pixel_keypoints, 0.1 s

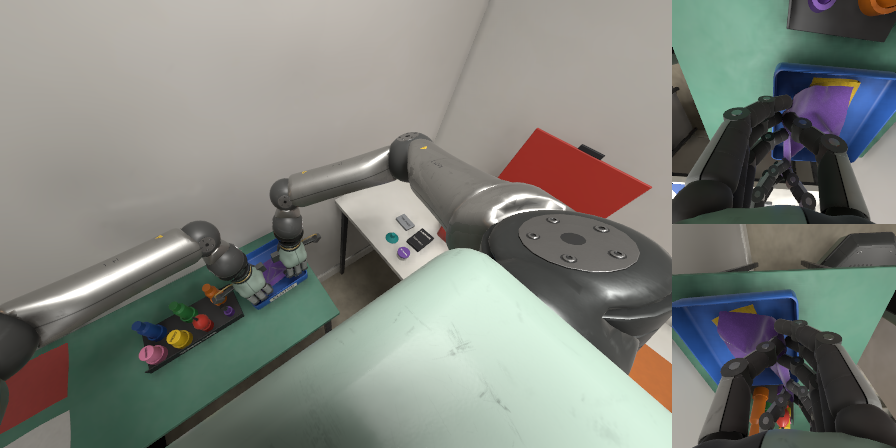R -139 143 776, -9 62 78, 59 67 -46, 0, tips 0 -8 145, 23 -1 145, 0 8 149, -23 -4 145. L -227 202 737, 9 52 85, -59 -66 47, 0, tips 0 8 145, 23 -1 145, 0 -9 148, -23 0 145. Base. Camera 808, 0 -57 -82

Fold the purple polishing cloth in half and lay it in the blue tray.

R454534502453559504458569499t500510495i500500500m500489496r500500500 L409576503424592502427600502t500491496i500500500m500509496r500499500 B500500500
